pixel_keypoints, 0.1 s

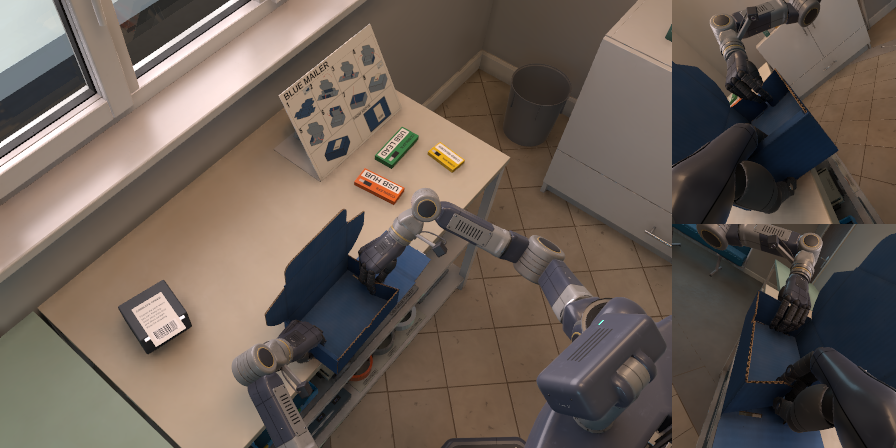R 90 147 1621, -13 71 70, -83 31 -47, 0, tips 17 44 123, 25 56 126, 5 45 121, -10 43 56, -22 42 51. L -54 292 1545, 11 43 90, -63 72 -27, 4, tips 16 -39 123, 21 -59 124, 4 -59 124, -12 -59 122, -27 -64 109. Base. Camera 1458, 1 -56 -83

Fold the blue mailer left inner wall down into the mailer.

R546540503542588504531595500t499489501i499510499m500518503r500498503l500498504 L467669502473696503478686502t501486494i499509497m500505498r500504499l500500500 B500500500
